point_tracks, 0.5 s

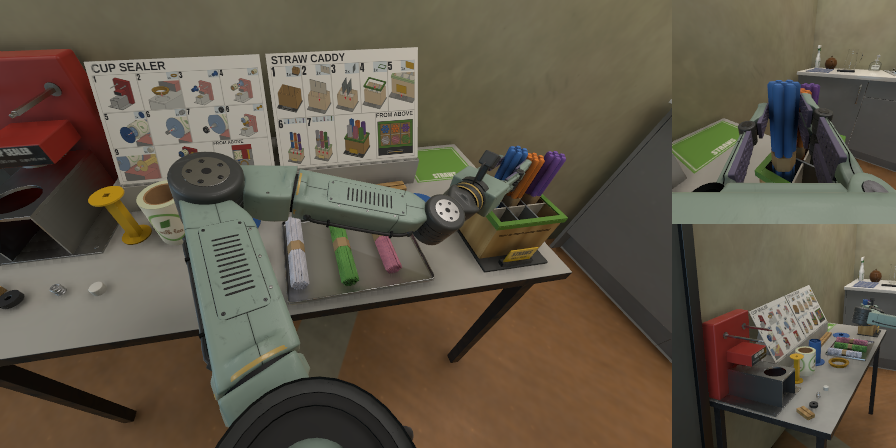R 362 -120 567, 78 -46 43, 63 56 -54, 37. Base. Camera 549, 0 -70 -72
0: (475.5, 189.5, 0.515)
1: (493.9, 160.3, 0.582)
2: (520.5, 172.4, 0.551)
base: (0.000, 0.000, 0.000)

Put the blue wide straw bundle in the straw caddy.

0: (472.4, 196.9, 0.529)
1: (490.8, 168.5, 0.597)
2: (515.5, 180.3, 0.567)
